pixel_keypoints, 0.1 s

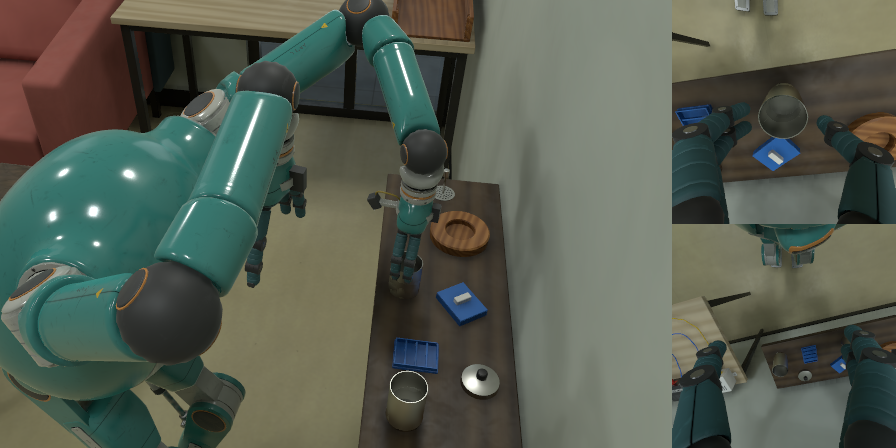R -86 21 952, -3 74 67, 31 -63 71, 126, tips 0 -75 146, 12 74 147, -12 74 147. L 131 61 1239, -4 75 67, 31 -62 72, 74, tips 0 46 146, 12 -45 147, -12 -45 147. Base. Camera 950, 3 -74 -67

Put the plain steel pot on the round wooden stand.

R435419500 L577483510575534507565581511t500496500i500504500m500504500 B500500500
